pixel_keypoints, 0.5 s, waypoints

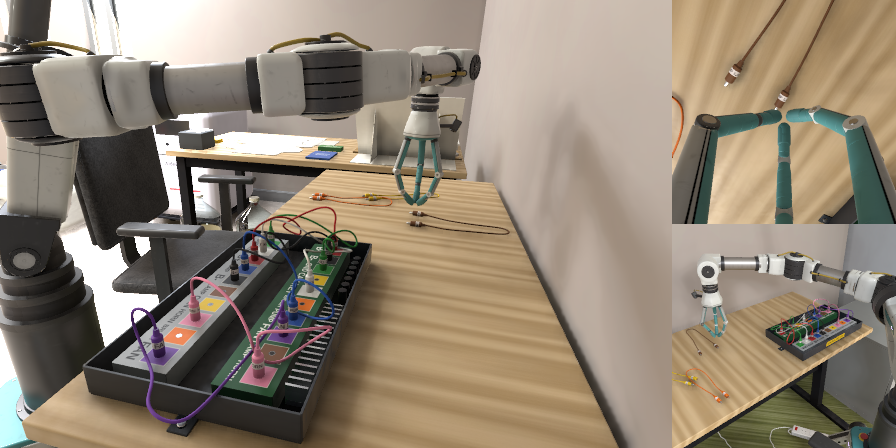R 187 -57 932, -2 93 36, -28 34 -90, 7, tips 0 -10 199, 9 5 199, -8 5 200. Base. Camera 346, 2 -93 -36

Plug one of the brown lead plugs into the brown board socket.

R583417523580487525577494519t500500500i500501500m500500500 B500500500
